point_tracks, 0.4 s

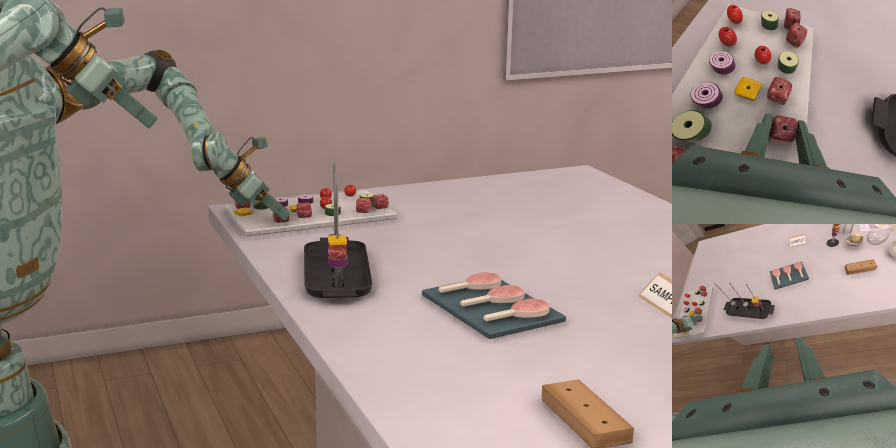R -290 -164 1589, 66 58 48, 38 28 -88, 34. L -121 -29 2299, 69 59 42, 31 29 -91, 33. Base. Camera 734, -1 -95 -32
0: (81.1, 62.9, 1.531)
1: (139.0, 111.2, 1.612)
2: (147.0, 118.0, 1.565)
10: (239.9, 176.4, 2.248)
11: (282.9, 213.3, 2.275)
12: (276.7, 206.5, 2.323)
base: (0.000, 0.000, 0.000)

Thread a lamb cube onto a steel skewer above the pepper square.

0: (81.2, 63.0, 1.531)
1: (139.1, 111.3, 1.612)
2: (147.2, 118.1, 1.565)
10: (239.8, 173.9, 2.245)
11: (282.6, 210.8, 2.274)
12: (276.7, 204.3, 2.319)
